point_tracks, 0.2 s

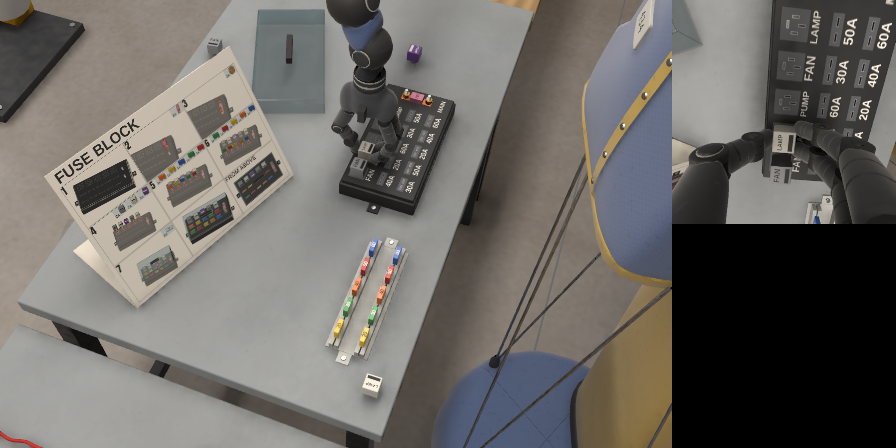R 62 -155 1562, 1 59 81, 95 26 -20, 22, tips 0 -23 176, 15 22 178, -15 21 178. Base. Camera 1251, 0 -58 -81
0: (367.5, 104.4, 1.465)
1: (356.0, 144.1, 1.566)
2: (375.8, 149.1, 1.558)
3: (0.000, -0.023, 0.176)
4: (0.015, 0.022, 0.178)
5: (-0.015, 0.021, 0.178)
base: (0.000, 0.000, 0.000)

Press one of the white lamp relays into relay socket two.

0: (367.8, 104.5, 1.465)
1: (355.3, 143.9, 1.567)
2: (376.7, 149.3, 1.558)
3: (0.000, -0.025, 0.176)
4: (0.015, 0.024, 0.178)
5: (-0.015, 0.024, 0.178)
